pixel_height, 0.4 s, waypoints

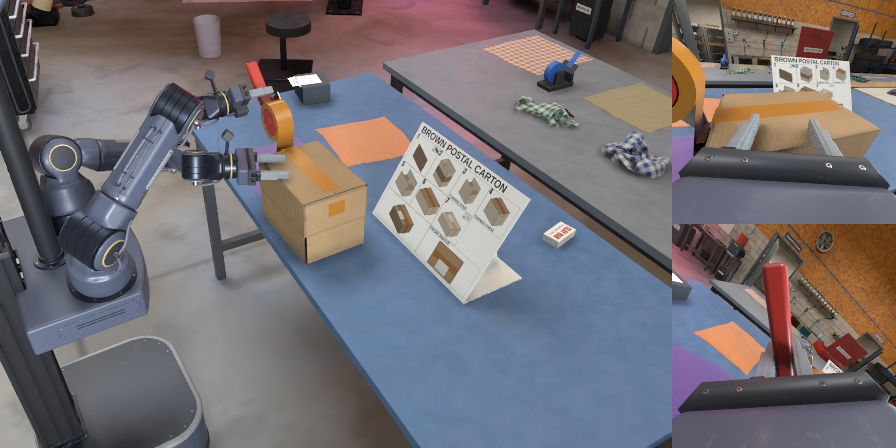R -190 787 1631, 85 0 52, 36 -73 -58, 22. L -135 878 1384, 97 12 19, 19 0 -98, 70. Base. Camera 1083, 0 61 79, 100 -1 0

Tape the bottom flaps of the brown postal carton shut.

R270089315511500507478 L282167199500500502500
